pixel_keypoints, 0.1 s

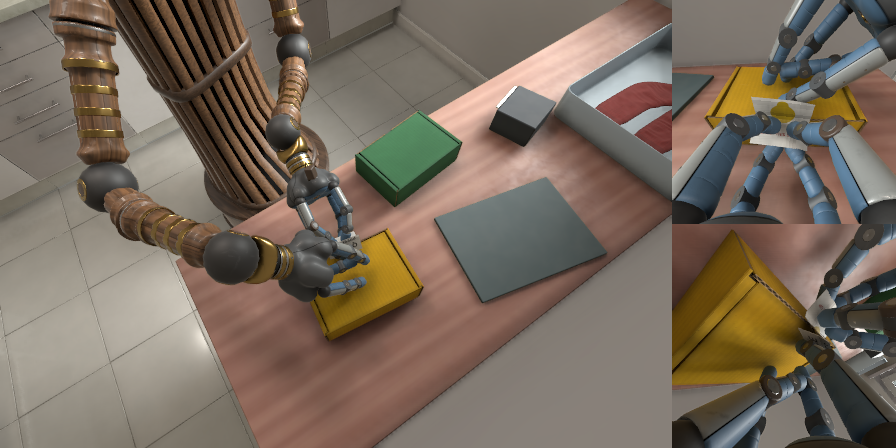R 25 97 737, 65 16 74, 63 -66 -41, 0, tips 0 26 161, 30 6 189, -1 35 190, -32 3 190. L 3 36 804, 45 89 -6, -55 23 -80, 13, tips 0 18 178, 22 3 179, 0 -14 176, -16 -1 177. Base. Camera 1575, -8 -46 -89

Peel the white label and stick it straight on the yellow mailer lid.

R472560503508571503514562503t500500500i507496502m500497499r500500500 L476449490496521495503517489t500498498i492496496m501502499r504501498 B500500500
